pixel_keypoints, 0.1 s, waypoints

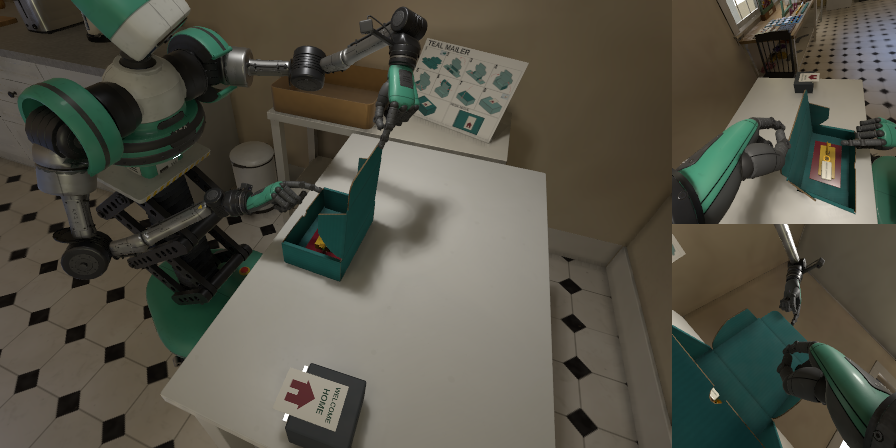R -78 -33 891, 84 52 11, 50 -71 -49, 0, tips 33 78 95, 29 110 121, 5 40 64, -10 38 59, -22 37 55. L 96 -220 822, -37 65 66, -25 -76 60, 0, tips 33 -78 95, 29 -110 122, 5 -40 64, -10 -37 59, -22 -38 55. Base. Camera 1476, 1 -72 -69

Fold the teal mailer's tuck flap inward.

R436439515477476497480468495t500500501i499501500m500500500r500501500l500500500 L568293470539359473542368473t500501500i500500500m500500500r500500500l500500500 B500500500
